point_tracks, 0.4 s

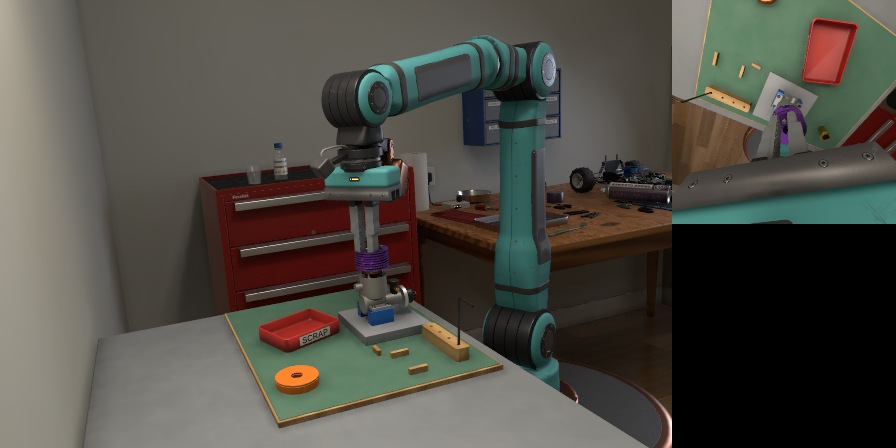R 48 31 896, 8 98 20, -86 -4 51, 11. Camera 372, -8 -98 -20
0: (360.2, 167.3, 0.872)
1: (374.2, 243.3, 0.888)
2: (356.7, 242.2, 0.904)

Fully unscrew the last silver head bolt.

0: (359.9, 167.2, 0.871)
1: (371.5, 242.6, 0.893)
2: (358.9, 242.8, 0.898)
